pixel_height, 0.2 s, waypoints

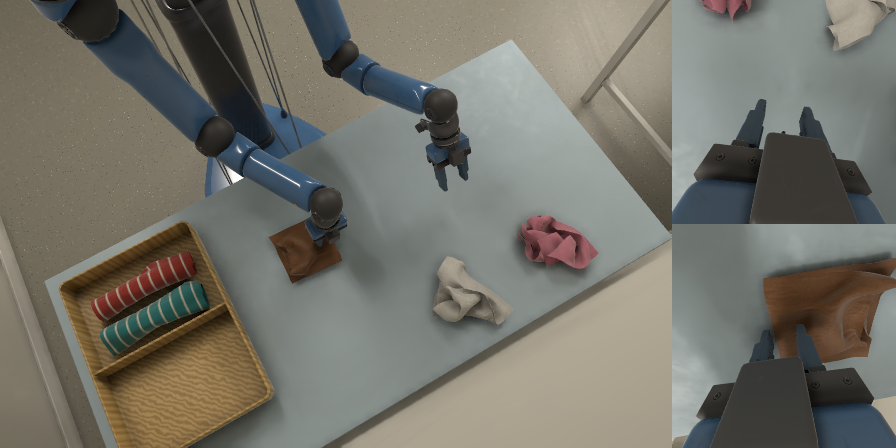R -83 1297 392, -7 100 -4, -88 -8 -47, 35. L 245 1216 514, 24 86 -44, -88 0 -48, 50. Base. Camera 1318, -4 95 31, 100 4 0

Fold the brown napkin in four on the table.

R325236015500500500500 L452179101 B500500500
